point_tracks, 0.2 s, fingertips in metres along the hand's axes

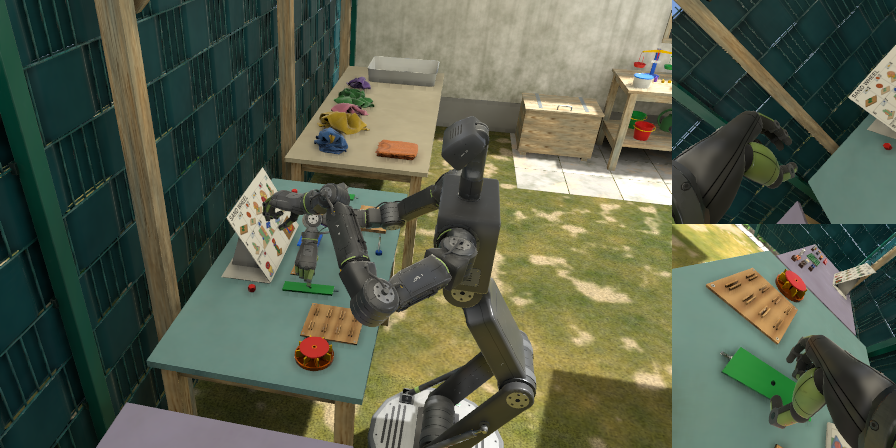R -90 205 2051, -2 86 52, -13 51 -85, 37, tips 15 11 113, 15 82 113, 6 44 74, -10 40 66, -22 39 60. L -165 -8 1562, -46 66 59, 74 65 -16, 27, tips 15 -26 124, 24 -68 126, 6 -68 125, -9 -40 66, -21 -39 60. Base. Camera 1282, 2 -85 -52
0: (310.2, 252.1, 1.989)
1: (311.5, 275.0, 2.075)
2: (308.8, 284.3, 2.027)
3 thumb: (0.015, 0.011, 0.113)
4 index: (0.015, 0.082, 0.113)
5 middle: (0.006, 0.044, 0.074)
6 ring: (-0.010, 0.040, 0.066)
7 little: (-0.022, 0.039, 0.060)
10: (293.2, 189.8, 1.490)
11: (281.5, 225.6, 1.558)
12: (269.2, 214.6, 1.565)
13 thumb: (0.015, -0.026, 0.124)
14 index: (0.024, -0.068, 0.126)
15 middle: (0.006, -0.068, 0.125)
16 ring: (-0.009, -0.040, 0.066)
17 little: (-0.021, -0.039, 0.060)
base: (0.000, 0.000, 0.000)

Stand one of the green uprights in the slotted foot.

0: (310.1, 254.1, 1.993)
1: (311.5, 276.8, 2.079)
2: (308.8, 286.2, 2.031)
3 thumb: (0.016, 0.011, 0.113)
4 index: (0.015, 0.082, 0.114)
5 middle: (0.006, 0.044, 0.075)
6 ring: (-0.010, 0.040, 0.067)
10: (293.4, 189.6, 1.490)
11: (281.6, 225.5, 1.558)
12: (269.3, 214.5, 1.565)
13 thumb: (0.015, -0.026, 0.125)
